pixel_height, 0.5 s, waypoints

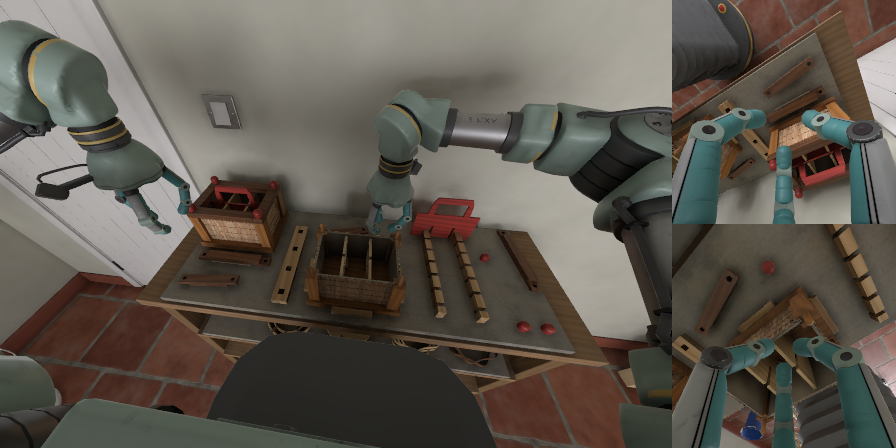R 111 384 370, 1 100 1, 25 1 -97, 24, tips 0 -20 147, 17 10 147, -17 10 147. L -332 303 314, 1 100 0, -99 1 14, 44, tips 0 30 146, 26 -15 146, -26 -15 147. Base. Camera 568, 0 72 70, 100 0 0

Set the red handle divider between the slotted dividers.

R449192211499536501501t500500500i501500500m499500500 L164216265500500500499t500499500i500500500m500500500 B500500500
